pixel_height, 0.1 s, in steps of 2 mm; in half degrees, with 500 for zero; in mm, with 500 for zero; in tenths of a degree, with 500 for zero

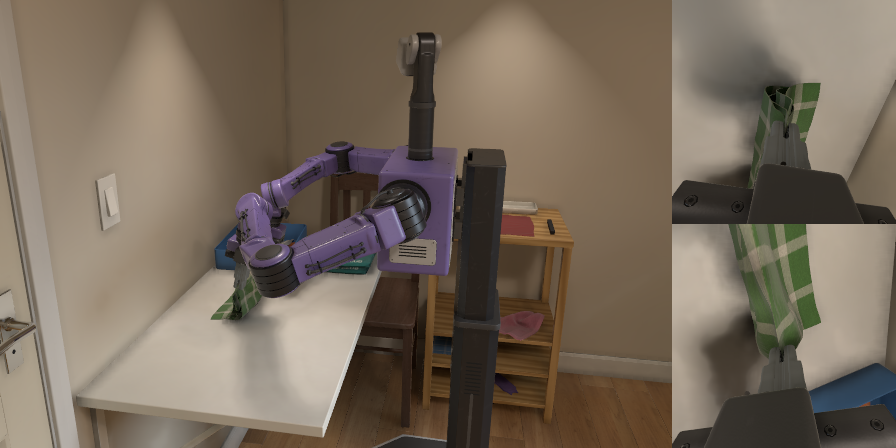R -219 649 1663, -23 97 6, -94 -24 22, 2. L -256 648 1502, -23 97 5, -95 -23 22, 3. Base. Camera 1526, 0 31 95, 100 0 0

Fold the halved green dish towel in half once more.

R268268428501500506502 L247290428501500507497 B500500500
